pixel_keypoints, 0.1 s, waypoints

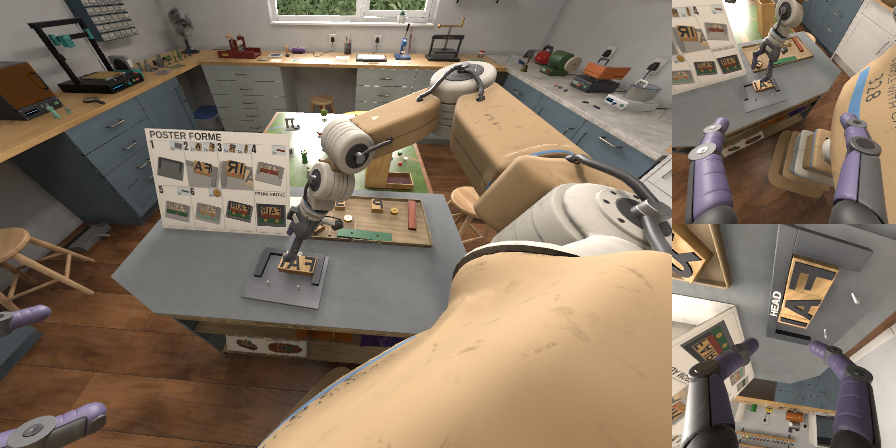R -121 50 575, -48 53 70, 1 80 -61, 59, tips 0 -38 146, 0 38 146. L -227 107 175, 48 -1 87, 84 27 -46, 126, tips 0 75 146, 0 -74 147. Base. Head -42 47. Camera 548, 0 -68 -73

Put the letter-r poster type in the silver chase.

R492462567468492539474528533t500499500i500501500 L039918509242794506194636503 B500500500 E501500
